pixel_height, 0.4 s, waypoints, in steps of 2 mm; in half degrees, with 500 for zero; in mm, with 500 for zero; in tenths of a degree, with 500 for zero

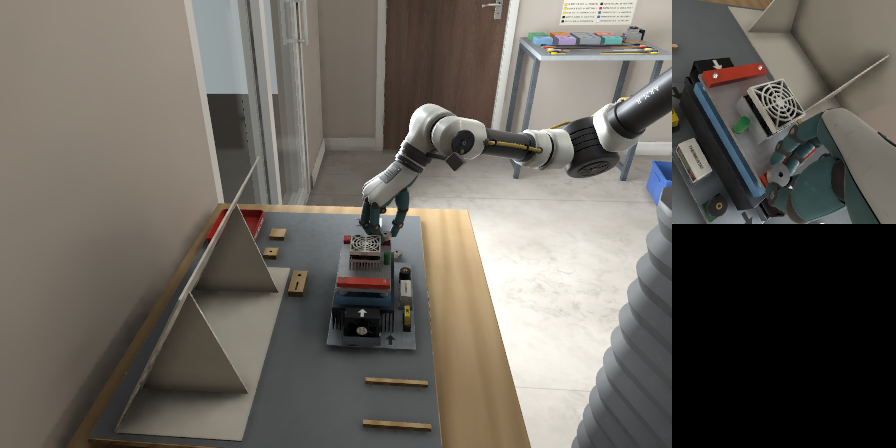R 85 514 810, 1 100 1, -92 1 -40, 15, tips 16 31 124, 24 62 125, 6 61 125, -10 40 62, -21 40 56. Base. Camera 1466, -1 52 85, 100 2 0

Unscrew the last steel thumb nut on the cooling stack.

R384231477499465501485t500514496i498491498m500494498r500500497l500500498 B500500500
